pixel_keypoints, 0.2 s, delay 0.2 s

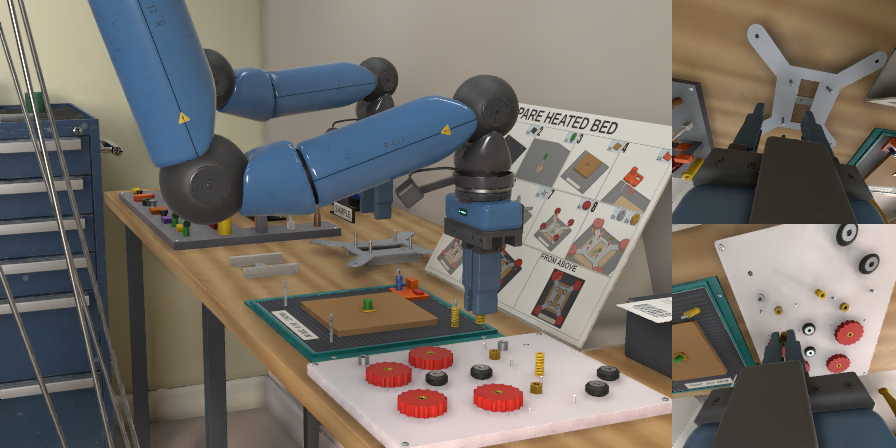R 168 90 1190, 1 98 20, 37 18 -91, 9. L 68 -26 1783, 0 98 20, 36 19 -91, 54. Base. Camera 405, 0 -98 -20

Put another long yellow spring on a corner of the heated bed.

R585445556580585552587592559 L538374500 B500500500
